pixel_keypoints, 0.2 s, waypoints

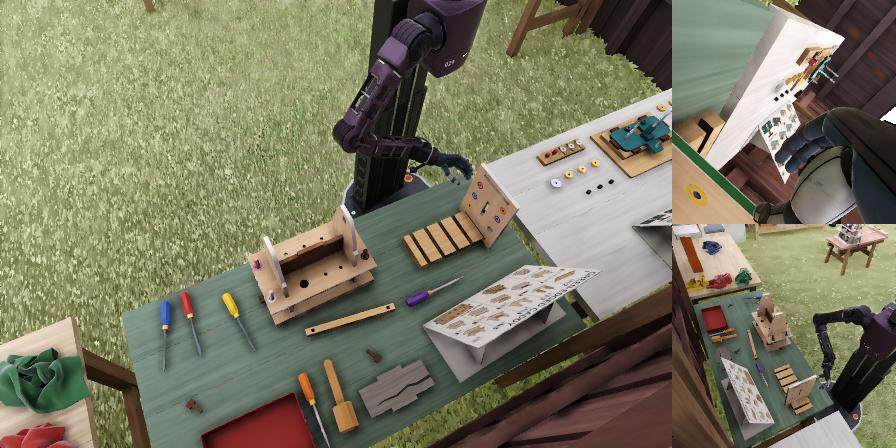R 431 -152 1448, 55 80 -25, 80 -42 43, 36, tips 13 15 104, 18 64 105, 4 63 105, -10 64 102, -23 66 92. Base. Camera 1300, 1 -50 -87

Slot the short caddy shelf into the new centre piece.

R605399513620439504630434500t500501500i500500500m500499500r500500500l500500500 B500500500
